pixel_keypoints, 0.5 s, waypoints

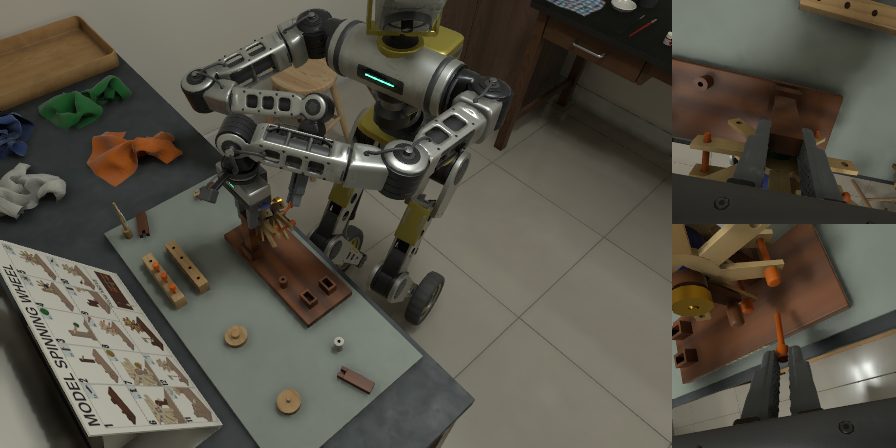R -94 -55 1153, -27 94 23, -51 -34 79, 10. L -177 -14 1035, -4 65 76, -65 -59 48, 25. Base. Camera 938, 2 -64 -77

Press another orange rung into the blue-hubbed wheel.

R512423488479490470473482459 L406425502409484497415493508 B500500500
